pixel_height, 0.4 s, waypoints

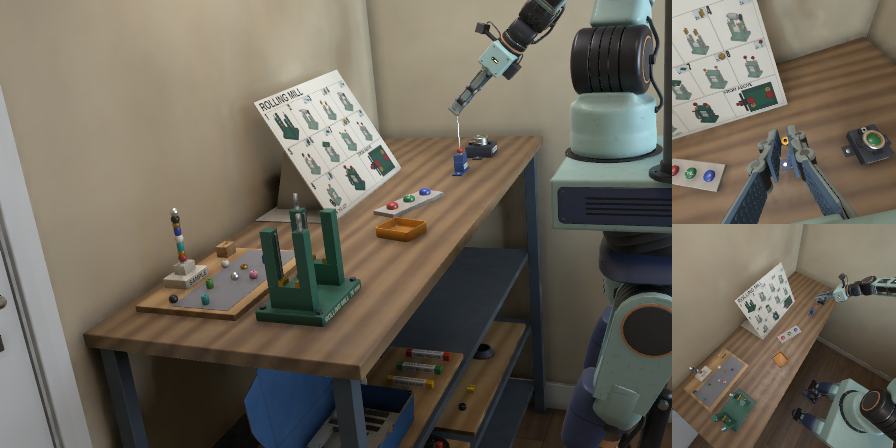R 254 349 1858, -63 71 32, 46 0 89, 12. Base. Camera 516, -4 31 95, 99 12 0

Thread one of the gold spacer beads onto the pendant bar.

R459114143500500500498 B500500500
